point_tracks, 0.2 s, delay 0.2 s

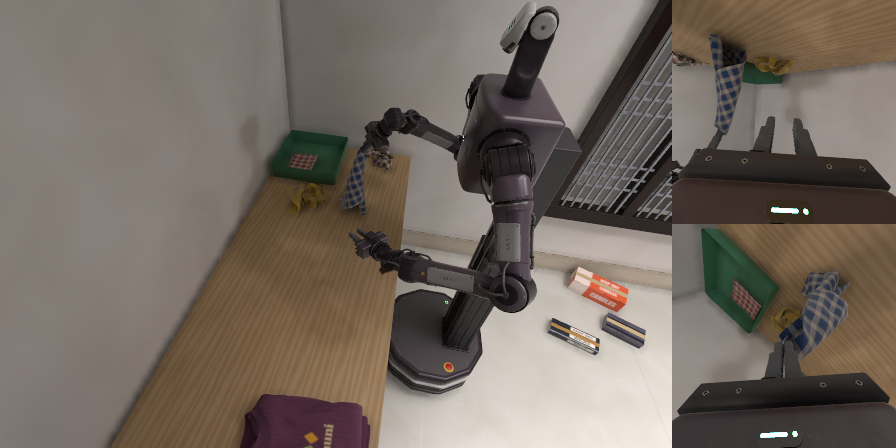R 117 -315 1444, -47 34 81, 37 91 -17, 3. L 72 35 1261, -53 -39 75, -84 37 -40, 25. Base. Camera 1145, 2 -71 -70
0: (379.5, 131.7, 1.346)
1: (361.9, 145.3, 1.446)
2: (364.0, 150.1, 1.442)
10: (375.2, 247.2, 1.171)
11: (349.7, 234.9, 1.252)
12: (359.9, 230.2, 1.270)
base: (0.000, 0.000, 0.000)

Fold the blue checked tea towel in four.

0: (374.6, 128.7, 1.286)
1: (352.4, 141.2, 1.374)
2: (355.2, 146.2, 1.375)
10: (375.3, 247.2, 1.171)
11: (349.8, 234.9, 1.252)
12: (359.9, 230.2, 1.270)
